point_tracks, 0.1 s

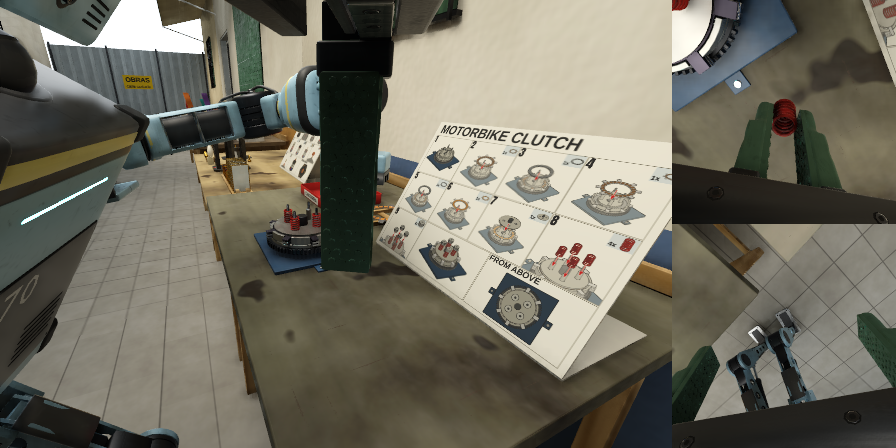R -4 29 75, -1 93 36, -14 36 -92, 110. L 30 -10 574, -2 93 37, 94 15 -32, 18. Base. Camera 307, 1 -93 -36
0: (305.4, -615.5, 0.031)
1: (346.9, 235.5, 0.135)
2: (121.0, 1046.6, 0.020)
10: (354.8, 150.7, 0.530)
11: (362.0, 219.2, 0.568)
12: (341.8, 216.1, 0.580)
base: (0.000, 0.000, 0.000)

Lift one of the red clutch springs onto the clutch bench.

0: (301.5, -600.5, 0.032)
1: (345.7, 234.8, 0.136)
2: (113.3, 1041.9, 0.020)
10: (354.1, 178.3, 0.546)
11: (358.6, 242.6, 0.586)
12: (344.5, 240.2, 0.595)
